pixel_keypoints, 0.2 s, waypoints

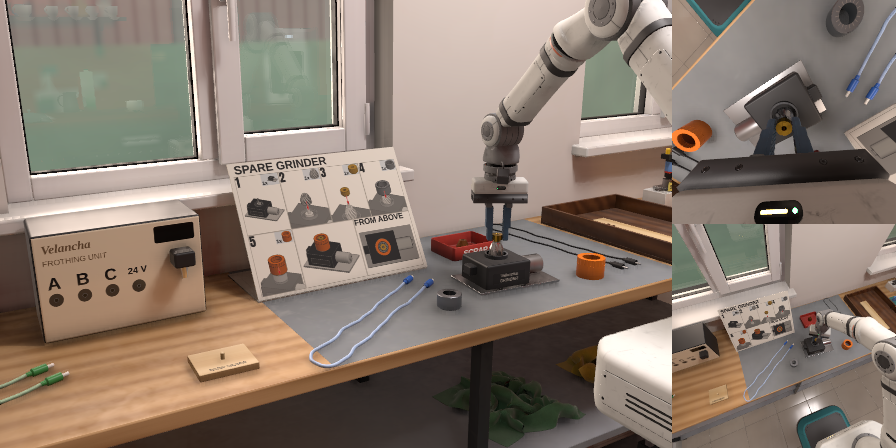R 345 22 1439, 2 96 27, -100 0 9, 22. Base. Camera 525, -2 -96 -27

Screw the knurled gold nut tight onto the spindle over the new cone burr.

R661432500666516496652513505 B500500500
